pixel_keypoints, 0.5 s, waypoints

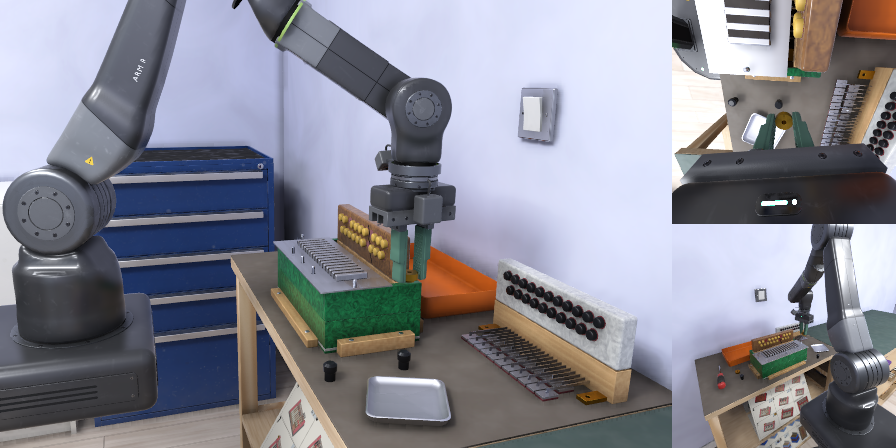R 102 66 820, -2 97 23, 89 -9 45, 24. Base. Camera 387, 1 -97 -23

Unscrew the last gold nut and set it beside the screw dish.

R617551490604674505619676475
